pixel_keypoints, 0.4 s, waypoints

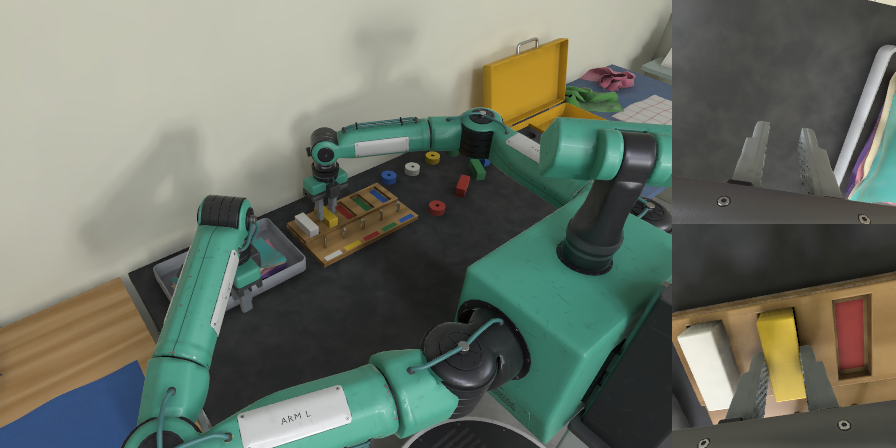R -27 -31 1335, 0 76 65, 81 -38 44, 27. L -181 145 952, 0 75 66, -60 -53 60, 26. Base. Camera 1748, 0 -76 -65

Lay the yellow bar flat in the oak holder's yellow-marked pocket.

R488428500480488498499475503 L397545500
